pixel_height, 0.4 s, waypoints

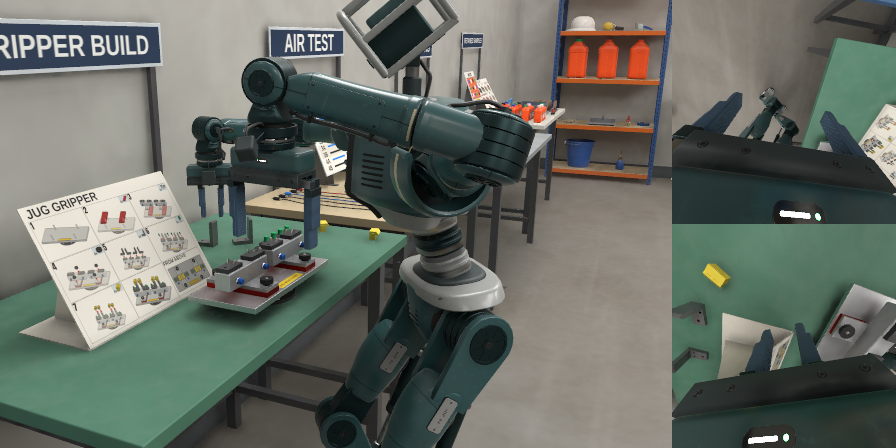R -312 422 1621, 1 100 -1, 100 0 9, 32. L -87 263 890, 0 100 0, -87 0 50, 110. Base. Camera 578, 0 27 96, 100 0 0

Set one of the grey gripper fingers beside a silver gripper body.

R209203137500538500500 L273232316 B500500500
